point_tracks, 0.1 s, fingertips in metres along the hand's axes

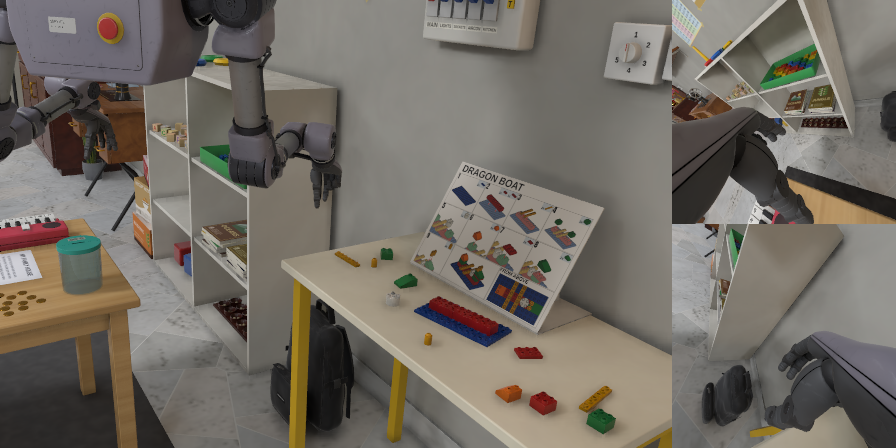R -46 -68 1694, -5 94 34, 16 -33 93, 49, tips 15 14 125, 23 80 126, 5 76 125, -11 40 65, -27 38 59. L -664 -206 1713, -5 94 34, -24 32 -92, 96, tips 15 12 123, 26 -105 124, 5 -106 125, -16 -106 122, -40 -102 103. Base. Camera 647, 5 -94 -34
0: (320.4, 156.3, 1.653)
1: (316.2, 202.2, 1.662)
2: (320.8, 194.8, 1.726)
3 thumb: (0.015, 0.014, 0.125)
4 index: (0.023, 0.080, 0.126)
5 middle: (0.005, 0.076, 0.125)
6 ring: (-0.011, 0.040, 0.065)
7 little: (-0.027, 0.038, 0.059)
10: (95.3, 106.9, 1.672)
11: (86.3, 154.2, 1.660)
12: (110.9, 145.4, 1.766)
13 thumb: (0.015, 0.012, 0.123)
14 index: (0.026, -0.105, 0.124)
15 middle: (0.005, -0.106, 0.125)
16 ring: (-0.016, -0.106, 0.122)
17 little: (-0.040, -0.102, 0.103)
base: (0.000, 0.000, 0.000)

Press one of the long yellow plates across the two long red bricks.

0: (320.4, 156.4, 1.653)
1: (315.6, 203.0, 1.655)
2: (321.2, 194.2, 1.733)
3 thumb: (0.015, -0.009, 0.124)
4 index: (0.025, 0.100, 0.126)
5 middle: (0.005, 0.045, 0.089)
6 ring: (-0.012, 0.040, 0.065)
10: (95.3, 106.8, 1.672)
11: (86.3, 154.2, 1.660)
12: (110.8, 145.4, 1.766)
